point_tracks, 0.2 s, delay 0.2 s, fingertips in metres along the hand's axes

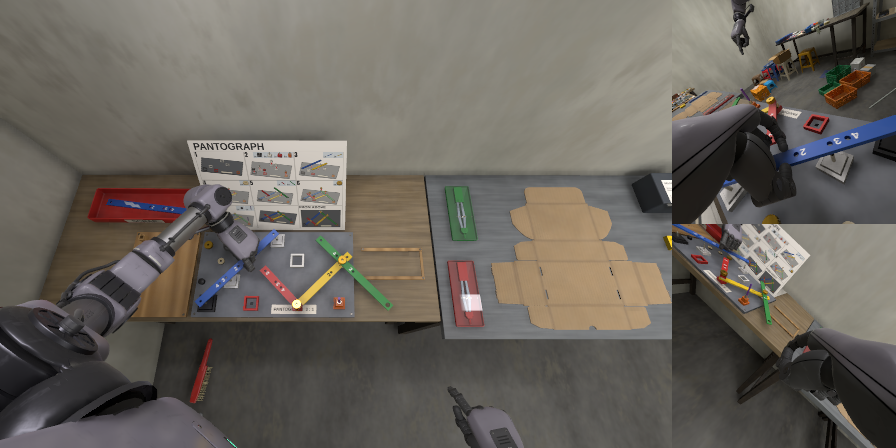R 273 418 664, 0 38 93, -18 -91 37, 0, tips 33 78 95, 26 110 121, 5 40 64, -11 37 59, -27 36 54. L -264 113 913, -5 57 82, -83 -48 29, 7, tips 15 -30 109, 22 -59 109, 5 -45 63, -12 -43 55, -28 -40 50. Base. Head 35 68. Camera 939, 0 -38 -93
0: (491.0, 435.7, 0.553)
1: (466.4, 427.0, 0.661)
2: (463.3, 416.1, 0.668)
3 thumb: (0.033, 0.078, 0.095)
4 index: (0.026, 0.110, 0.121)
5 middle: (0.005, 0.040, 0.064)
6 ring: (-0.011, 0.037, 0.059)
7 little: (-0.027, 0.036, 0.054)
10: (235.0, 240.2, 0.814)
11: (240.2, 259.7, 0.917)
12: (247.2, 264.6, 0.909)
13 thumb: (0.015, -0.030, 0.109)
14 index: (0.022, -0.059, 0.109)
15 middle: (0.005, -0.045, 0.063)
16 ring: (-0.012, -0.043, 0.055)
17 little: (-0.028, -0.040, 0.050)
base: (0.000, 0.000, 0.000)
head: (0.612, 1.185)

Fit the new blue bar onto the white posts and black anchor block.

0: (491.0, 435.6, 0.553)
1: (466.4, 426.9, 0.661)
2: (463.2, 416.0, 0.668)
3 thumb: (0.033, 0.078, 0.094)
5 middle: (0.005, 0.040, 0.065)
10: (235.3, 238.4, 0.826)
11: (242.9, 261.2, 0.923)
12: (247.8, 264.6, 0.916)
13 thumb: (0.019, -0.048, 0.102)
14 index: (0.021, -0.039, 0.092)
16 ring: (-0.012, -0.042, 0.056)
17 little: (-0.027, -0.040, 0.051)
